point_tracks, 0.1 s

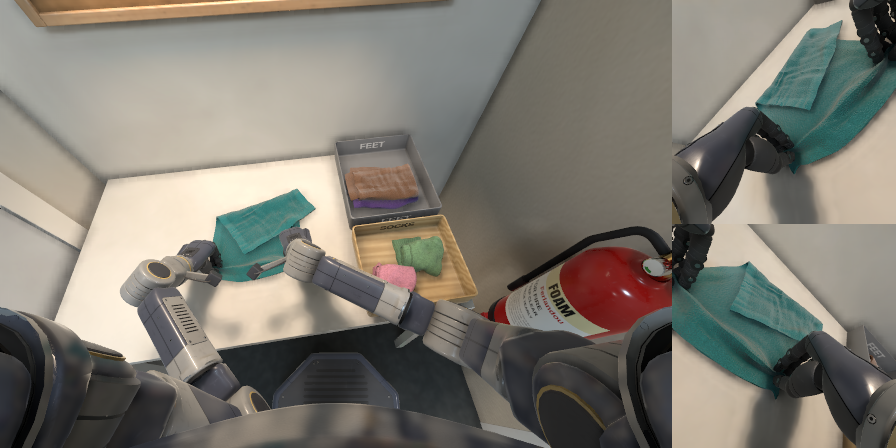R -119 87 759, -2 50 87, -35 -82 46, 0, tips 16 36 125, 23 52 126, 4 51 126, -13 47 122, -28 49 109. L -326 115 741, 0 50 87, -6 87 -50, 0, tips 15 -36 125, 22 -52 126, 4 -51 127, -13 -47 122, -28 -49 109. Base. Head 0 58. Camera 1508, 0 -53 -85
0: (286.5, 234.3, 0.655)
1: (293.2, 257.3, 0.755)
2: (291.2, 251.0, 0.764)
3: (0.016, 0.036, 0.125)
4: (0.023, 0.052, 0.126)
5: (0.004, 0.051, 0.126)
6: (-0.013, 0.047, 0.122)
7: (-0.028, 0.049, 0.109)
10: (195.6, 246.8, 0.637)
11: (214.0, 269.0, 0.736)
12: (216.1, 261.9, 0.746)
13: (0.015, -0.036, 0.125)
14: (0.022, -0.052, 0.126)
15: (0.004, -0.051, 0.127)
16: (-0.013, -0.047, 0.122)
17: (-0.028, -0.049, 0.109)
base: (0.000, 0.000, 0.000)
head: (-0.001, 1.012)

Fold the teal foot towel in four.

0: (286.5, 233.8, 0.654)
1: (293.5, 257.1, 0.753)
2: (291.5, 250.9, 0.763)
3: (0.016, 0.057, 0.117)
4: (0.020, 0.040, 0.121)
5: (0.005, 0.044, 0.123)
6: (-0.013, 0.047, 0.121)
7: (-0.028, 0.050, 0.109)
10: (194.8, 246.5, 0.636)
11: (213.8, 268.7, 0.735)
12: (215.8, 261.8, 0.745)
13: (0.017, -0.058, 0.117)
14: (0.020, -0.040, 0.121)
15: (0.005, -0.042, 0.123)
17: (-0.028, -0.050, 0.109)
